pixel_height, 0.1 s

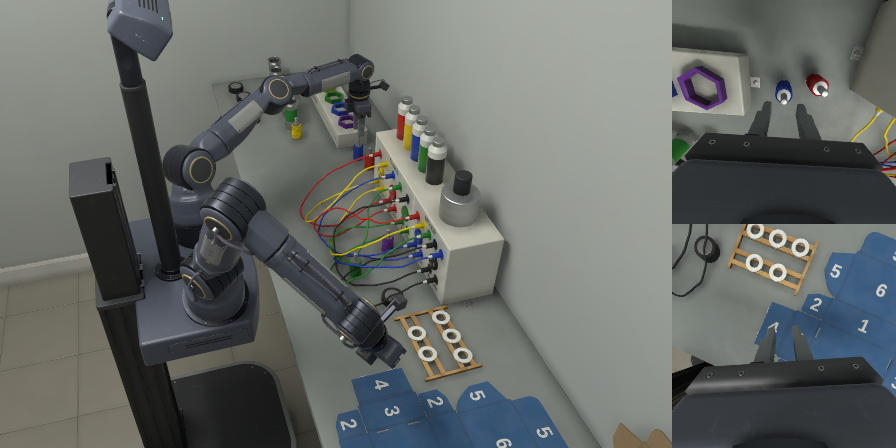R 115 1141 907, 33 88 33, 71 0 -71, 23. L 76 1181 1878, 0 100 0, 28 0 -96, 35. Base. Camera 1301, 0 65 76, 100 0 0

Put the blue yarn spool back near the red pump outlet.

R388354160500500500500 L358133103 B500500500
